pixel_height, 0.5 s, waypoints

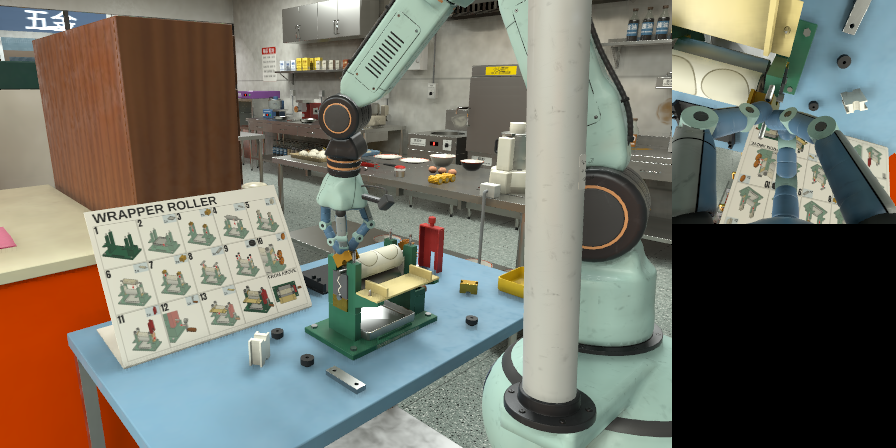R 8 300 894, -3 99 15, -91 4 -41, 7, tips 0 -21 142, -3 -9 140, 3 2 142. Base. Camera 501, 0 27 96, 100 0 0

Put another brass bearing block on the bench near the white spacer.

R341245205500500500493t500500505i507511507m494500504 B500500500
